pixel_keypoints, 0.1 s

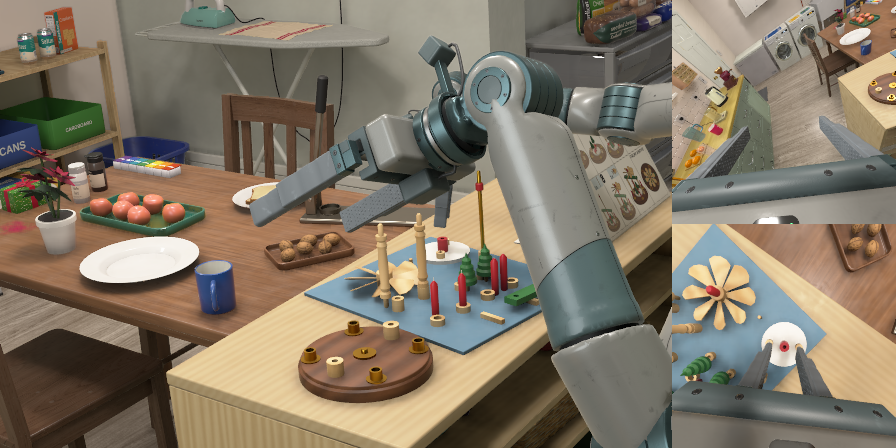R 214 -15 2258, -5 93 37, 21 -36 91, 44. L -26 -10 1145, -71 41 57, 64 5 77, 128. Base. Camera 876, -9 -93 -35

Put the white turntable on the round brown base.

R610422505 L560408500519490500424479500 B500500500
